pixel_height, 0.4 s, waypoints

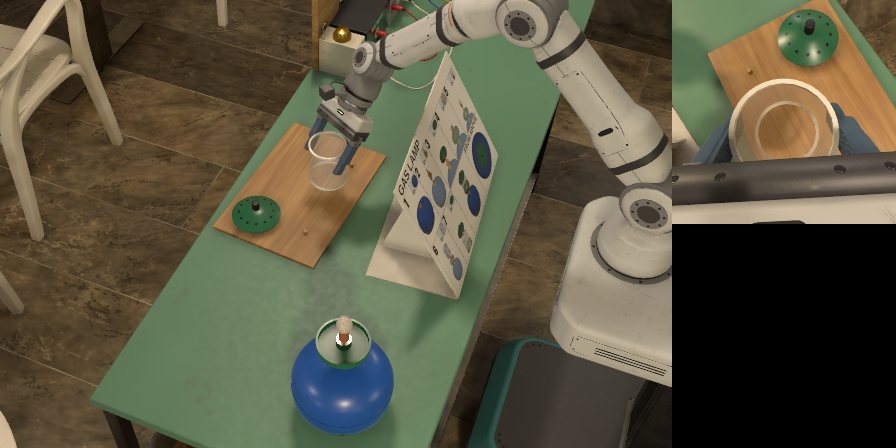R -5 1283 1262, -43 83 -36, -64 0 77, 82. Base. Camera 1414, 1 76 64, 100 -1 0

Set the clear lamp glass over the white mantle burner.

R327159244500499500493 B500500500
